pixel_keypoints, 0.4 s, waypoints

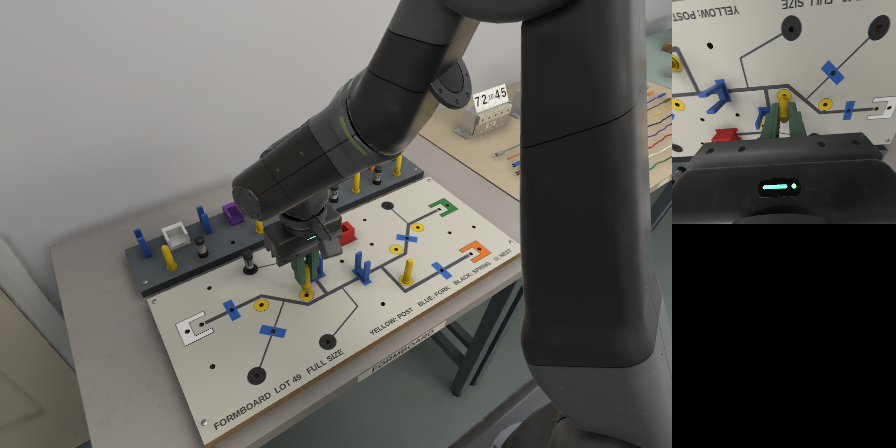R -50 83 684, -2 72 69, -83 37 -41, 12. Base. Camera 591, 2 -72 -69

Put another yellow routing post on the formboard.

R465500509474574505464580512 B500500500
